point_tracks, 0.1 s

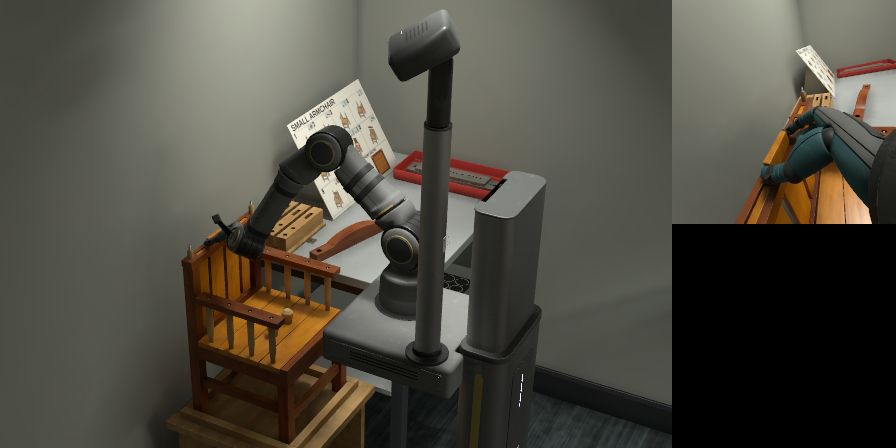R -297 31 2688, -76 22 61, 49 -41 77, 32, tips 12 9 104, 12 70 105, 5 38 53. Base. Camera 1782, 0 -88 -47
0: (249.3, 225.1, 2.616)
1: (208.1, 240.2, 2.668)
2: (220.4, 231.3, 2.708)
3: (0.012, 0.009, 0.104)
4: (0.012, 0.070, 0.105)
5: (0.005, 0.038, 0.053)
base: (0.000, 0.000, 0.000)

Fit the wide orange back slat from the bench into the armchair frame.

0: (249.3, 225.3, 2.616)
1: (209.9, 239.1, 2.675)
2: (218.7, 232.7, 2.703)
3: (0.013, 0.027, 0.101)
4: (0.014, 0.051, 0.103)
